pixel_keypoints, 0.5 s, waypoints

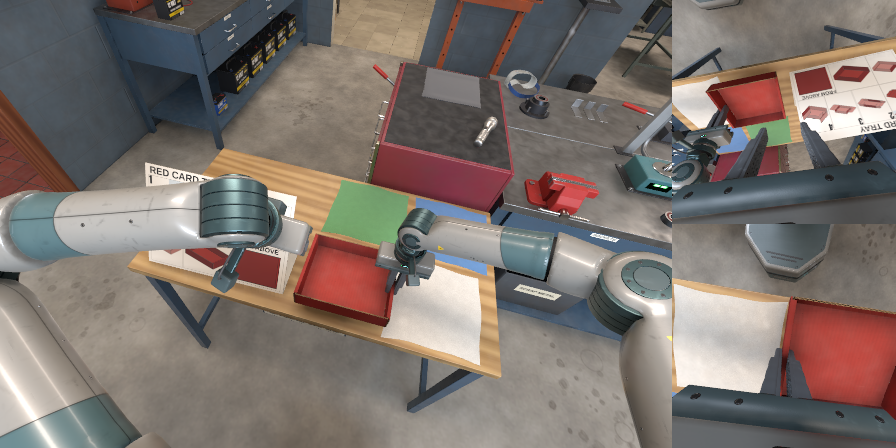R 151 173 843, -8 63 78, -97 -24 10, 9. L -96 31 606, 7 17 98, -95 -28 11, 60. Base. Camera 1650, 8 -62 -78

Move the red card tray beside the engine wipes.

R550574565545606559538604558 L433508500 B500500500
